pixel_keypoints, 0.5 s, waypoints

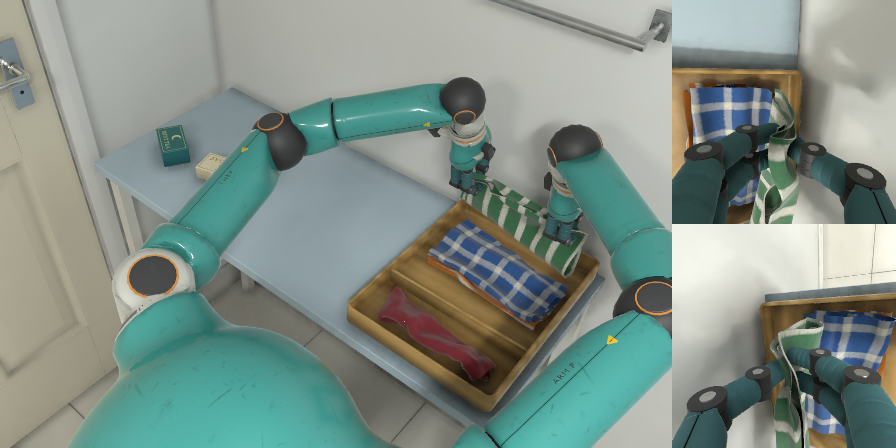R 400 7 1167, 26 48 84, -63 74 -23, 0, tips 0 -6 143, 12 10 146, -12 12 144. L 260 -83 1260, 27 47 84, 62 -75 22, 1, tips 0 8 143, 12 -11 145, -12 -9 145. Base. Camera 966, 1 -73 -68

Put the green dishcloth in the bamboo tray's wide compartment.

R736445512735493511731503512t500509496i500490496m500495498 L634374510642424509637433510t500492496i500508497m500506497 B500500500
